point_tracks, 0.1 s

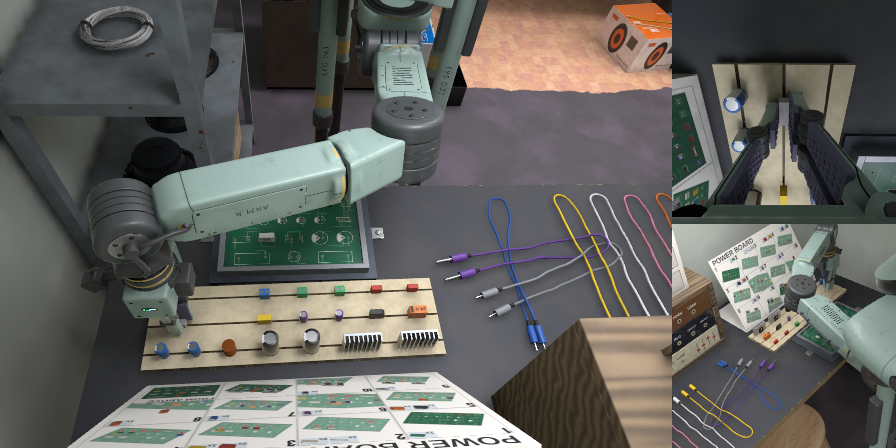R -239 141 695, -6 59 81, -8 -81 58, 9. Base. Camera 694, 6 -59 -81
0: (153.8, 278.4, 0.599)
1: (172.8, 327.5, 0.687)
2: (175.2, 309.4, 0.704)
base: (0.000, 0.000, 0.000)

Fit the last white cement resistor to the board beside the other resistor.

0: (153.5, 277.6, 0.597)
1: (172.8, 324.1, 0.688)
2: (174.5, 311.5, 0.699)
